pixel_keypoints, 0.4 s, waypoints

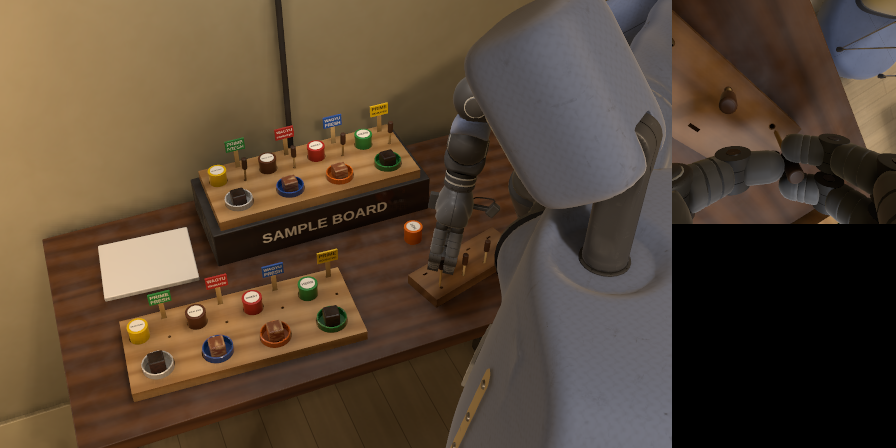R 211 83 1724, -13 88 46, -21 43 -88, 0, tips 0 -12 158, 15 7 160, -15 7 160. Base. Camera 1298, -4 -75 -66

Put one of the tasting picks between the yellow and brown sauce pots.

R590470480579545484575554482t500501500i500500499m500499499 B500500500
